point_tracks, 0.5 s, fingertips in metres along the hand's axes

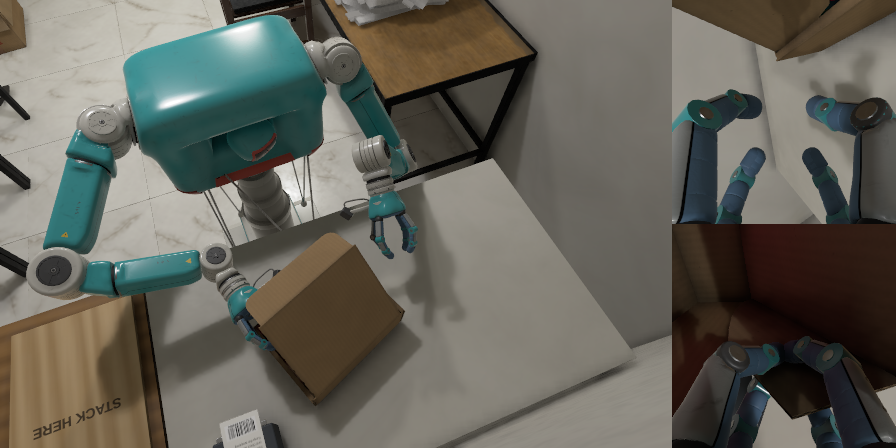R -124 236 801, 62 71 -32, -57 13 -81, 2, tips 0 -6 122, 7 0 122, 0 9 121, -8 0 122. L 134 55 879, 27 96 6, -72 16 68, 46, tips 0 30 123, 30 0 124, 0 -30 123, -30 0 123. Base. Camera 944, -3 -48 -88
0: (239.5, 295.3, 0.840)
1: (276.2, 339.8, 0.810)
2: (268.6, 343.8, 0.793)
3 thumb: (0.000, -0.006, 0.122)
4 index: (0.007, 0.000, 0.122)
5 middle: (0.000, 0.009, 0.121)
6 ring: (-0.008, 0.000, 0.122)
10: (381.9, 195.3, 0.872)
11: (384.4, 250.1, 0.902)
12: (409.4, 246.4, 0.857)
13 thumb: (0.000, 0.030, 0.123)
14 index: (0.030, 0.000, 0.124)
15 middle: (0.000, -0.030, 0.123)
16 ring: (-0.030, 0.000, 0.123)
base: (0.000, 0.000, 0.000)

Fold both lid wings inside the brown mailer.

0: (239.8, 295.7, 0.840)
1: (276.1, 340.4, 0.810)
2: (269.1, 344.1, 0.793)
3 thumb: (0.002, 0.008, 0.112)
4 index: (-0.011, -0.003, 0.110)
5 middle: (0.007, -0.009, 0.109)
6 ring: (0.012, -0.003, 0.109)
10: (434.4, 215.4, 0.836)
11: (408.9, 262.1, 0.893)
12: (427.5, 275.0, 0.837)
14 index: (0.030, 0.000, 0.123)
15 middle: (0.000, -0.030, 0.122)
16 ring: (-0.030, 0.000, 0.124)
